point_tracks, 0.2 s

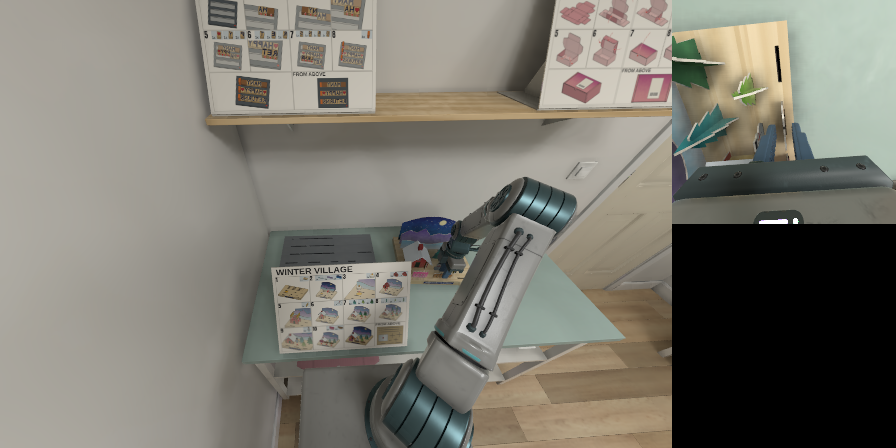R 428 192 888, 1 74 68, -4 68 -74, 22. Base. Head -3 43. Camera 810, 0 -73 -68
0: (453.5, 251.7, 0.807)
1: (441.3, 267.1, 0.904)
2: (444.6, 275.8, 0.873)
base: (0.000, 0.000, 0.000)
head: (-0.049, 0.751)

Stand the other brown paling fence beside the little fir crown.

0: (456.7, 243.3, 0.775)
1: (443.7, 260.2, 0.872)
2: (447.2, 269.1, 0.841)
